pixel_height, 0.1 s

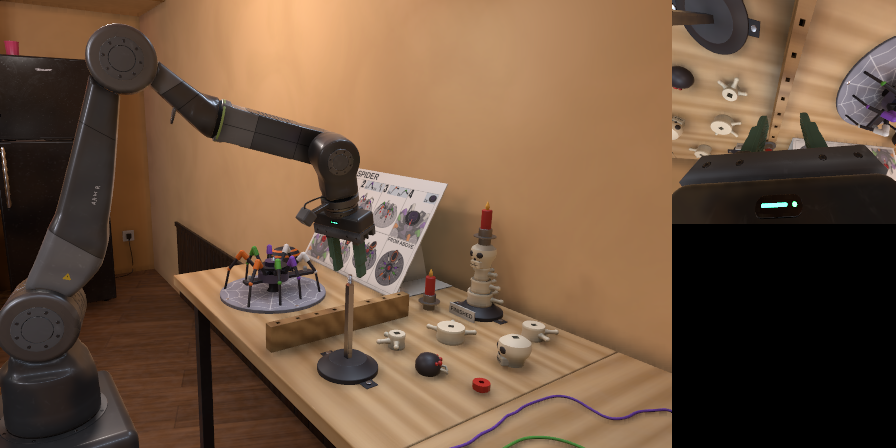R 32 293 936, 15 96 22, -77 -2 63, 46. Base. Camera 427, 0 22 98, 100 -2 0

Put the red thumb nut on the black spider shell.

R372281119495502504500
